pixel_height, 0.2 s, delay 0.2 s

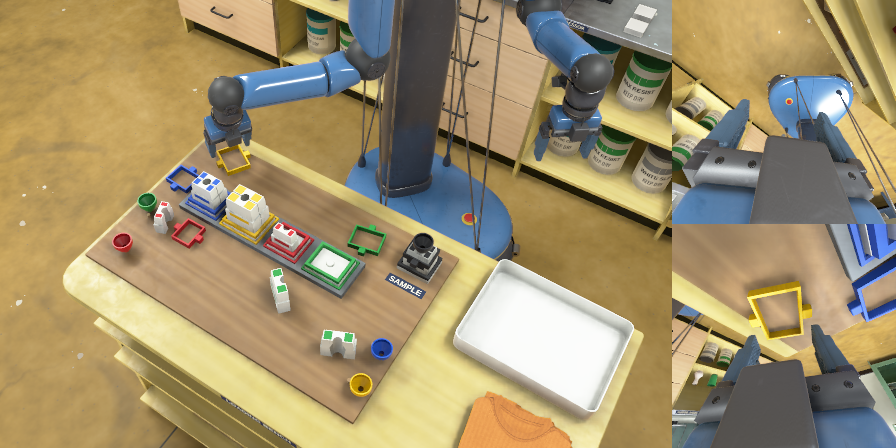R -259 1141 1096, -13 95 28, -90 1 -44, 75. L 498 1081 1014, 0 100 0, -100 0 -8, 94. Base. Camera 1188, 0 80 60, 100 0 0

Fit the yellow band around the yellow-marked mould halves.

R228147034500500501500 B500500500
